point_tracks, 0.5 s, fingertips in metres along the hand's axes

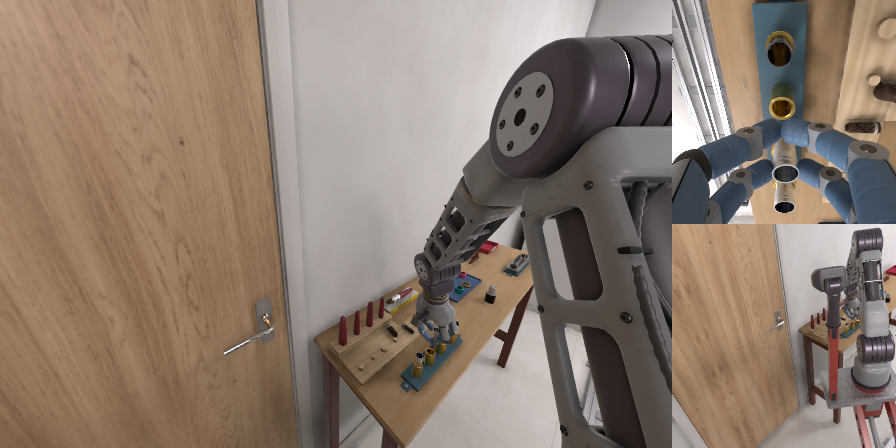R 278 313 636, 18 87 46, -62 -27 74, 0, tips 18 -8 144, 18 5 142, -18 17 146, -18 -15 146. Base. Camera 617, 0 -94 -34
0: (434.0, 303.7, 0.580)
1: (436.2, 335.5, 0.629)
2: (429.6, 331.1, 0.644)
3 thumb: (0.018, -0.008, 0.144)
4 index: (0.018, 0.005, 0.142)
5 middle: (-0.018, 0.017, 0.146)
6 ring: (-0.018, -0.015, 0.146)
base: (0.000, 0.000, 0.000)

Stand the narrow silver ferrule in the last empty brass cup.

0: (433.4, 308.1, 0.581)
1: (435.9, 339.9, 0.628)
2: (429.4, 335.3, 0.643)
3 thumb: (0.018, -0.007, 0.143)
4 index: (0.018, 0.003, 0.141)
5 middle: (-0.018, 0.003, 0.141)
6 ring: (-0.018, -0.001, 0.141)
